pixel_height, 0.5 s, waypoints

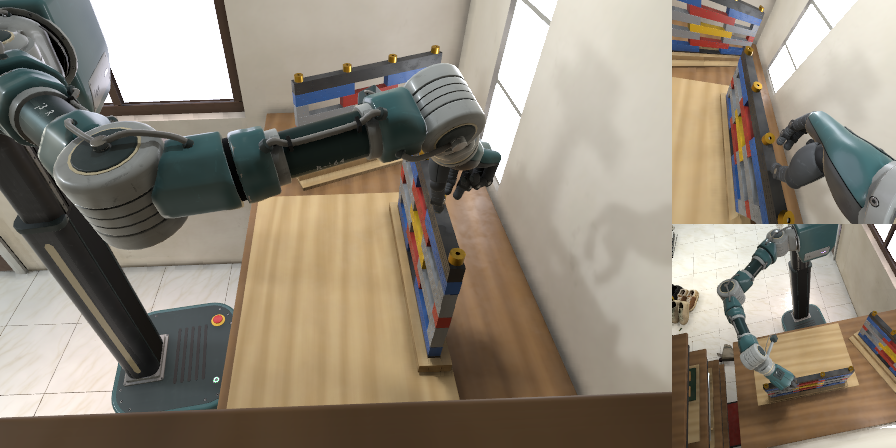R 157 421 489, 0 100 0, 62 0 79, 28, tips 15 26 124, 24 68 125, 6 68 125, -10 40 66, -22 39 59. Base. Camera 743, -1 70 72, 100 2 0

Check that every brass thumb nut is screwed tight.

R440185316500465500501t500500500i500501500m500500500r500500500l500500500 B500500500
